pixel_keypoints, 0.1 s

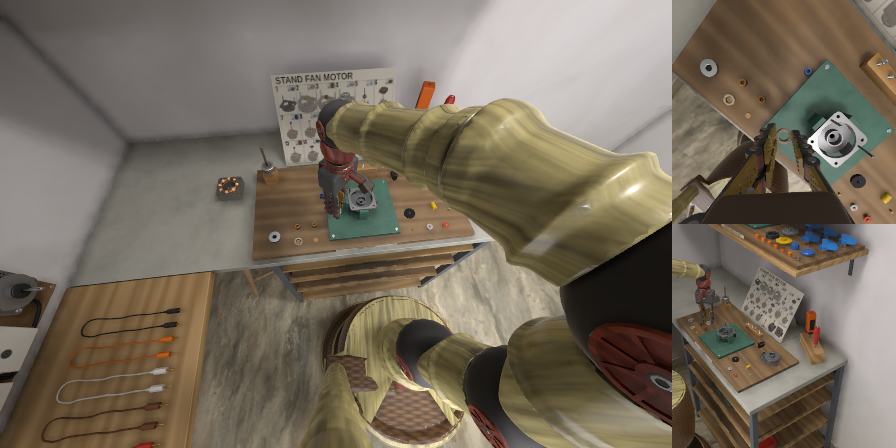R 3 -49 650, -1 47 88, 61 -69 38, 23. Camera 677, 0 -47 -88

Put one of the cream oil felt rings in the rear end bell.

R511420501506468503512455499
